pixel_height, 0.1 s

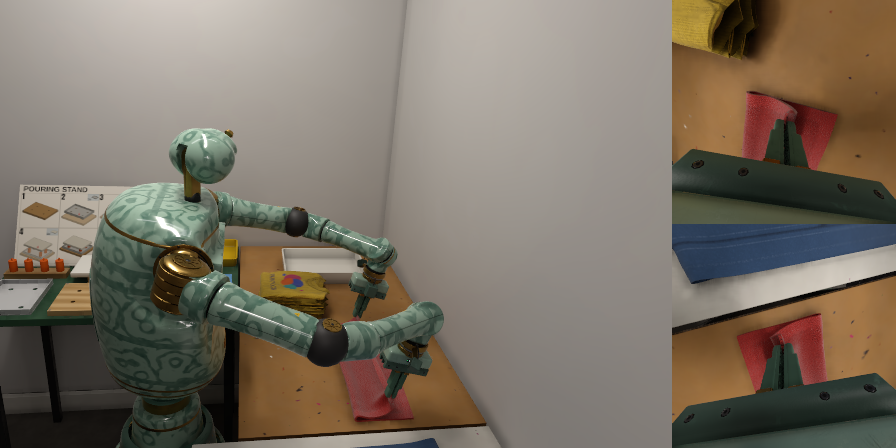R 189 811 1074, -27 96 -4, -95 -27 -16, 3. L 123 816 1457, -28 96 -7, 95 28 13, 3. Base. Camera 878, 2 34 94, 100 -7 0

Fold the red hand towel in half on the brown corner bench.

R390391066500500500497 L357312061501500501502 B500500500
